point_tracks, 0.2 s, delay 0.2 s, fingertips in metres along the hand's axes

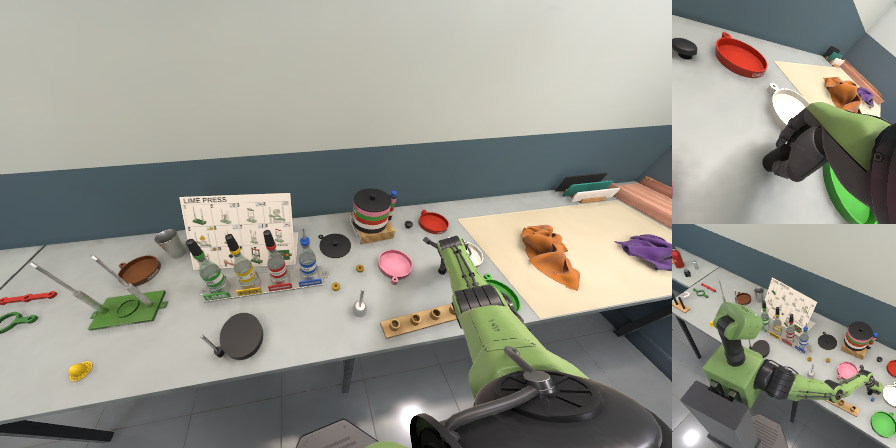R 438 166 898, 0 73 69, 79 -42 45, 20, tips 15 29 124, 24 64 125, 6 64 125, -10 40 66. Base. Camera 783, 0 -73 -69
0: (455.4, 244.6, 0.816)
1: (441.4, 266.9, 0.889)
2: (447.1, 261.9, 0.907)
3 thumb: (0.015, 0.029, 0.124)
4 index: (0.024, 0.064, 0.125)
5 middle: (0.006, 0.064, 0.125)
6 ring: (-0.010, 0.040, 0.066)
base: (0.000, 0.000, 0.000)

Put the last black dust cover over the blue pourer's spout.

0: (455.0, 235.3, 0.787)
1: (441.8, 257.9, 0.865)
2: (445.6, 255.3, 0.874)
3 thumb: (0.016, 0.041, 0.121)
4 index: (0.023, 0.057, 0.123)
5 middle: (0.006, 0.058, 0.123)
6 ring: (-0.010, 0.040, 0.061)
